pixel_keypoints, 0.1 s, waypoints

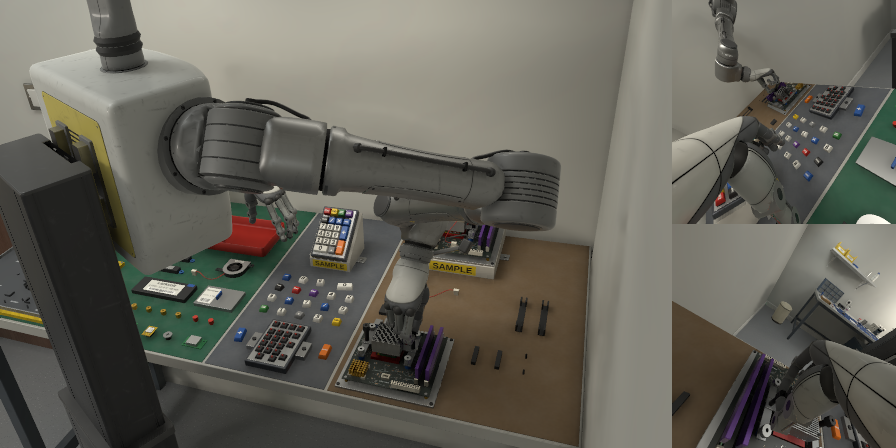R 146 217 1220, 6 87 49, -48 46 -75, 0, tips 18 38 122, 21 61 124, 7 47 71, -11 45 62. L -161 7 1484, 8 86 51, -76 -28 59, 104, tips 9 10 133, 25 -112 135, 7 -113 135, -11 -113 131. Base. Camera 880, -7 -86 -51

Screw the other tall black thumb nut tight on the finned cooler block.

R575589499581663496568667504t501513495i501486492m500501497r500500499 L424435500 B500500500
